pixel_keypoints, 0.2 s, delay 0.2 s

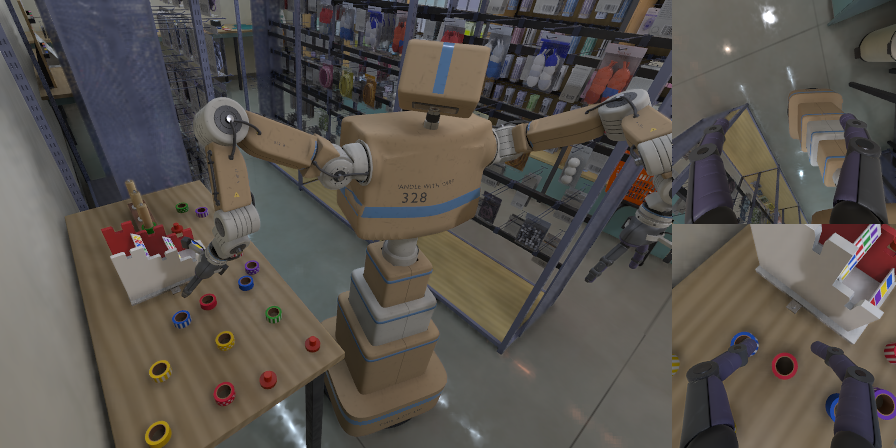R -377 156 906, -60 54 59, 26 -57 78, 64, tips 0 -41 146, 0 40 146. L 658 110 802, -5 80 60, -94 17 -30, 126, tips 0 75 146, 0 -74 147. Base. Camera 772, 5 -80 -60

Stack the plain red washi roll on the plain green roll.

R388567519361617514379580520t500500500i500500500 L804508500753578500795558500 B500500500
